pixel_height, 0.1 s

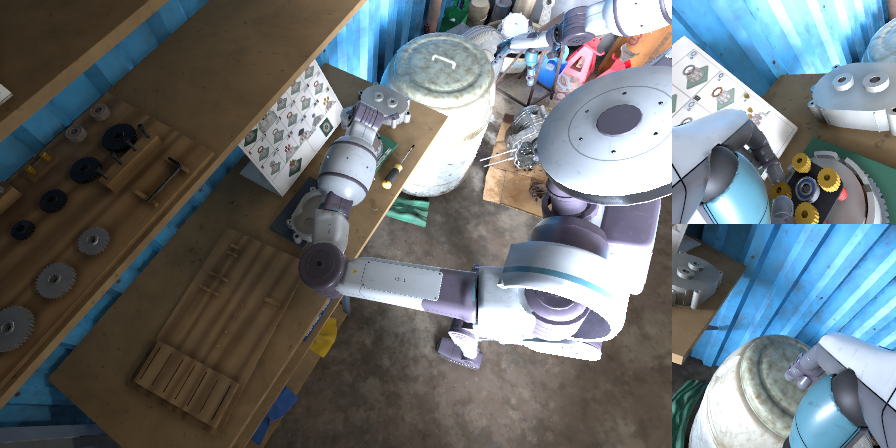R 560 1033 1072, 1 100 0, -68 0 73, 119, tips 21 -14 152, 30 130 154, 6 130 155. L 8 1096 856, 0 100 0, 41 0 -91, 5, tips 24 -40 133, 27 -76 135, 9 -55 92. Base. Camera 1185, -5 90 43, 100 5 0

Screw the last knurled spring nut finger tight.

R512069151t500500500 L354136089500500500495t502484491i503517491m500501496 B500500500
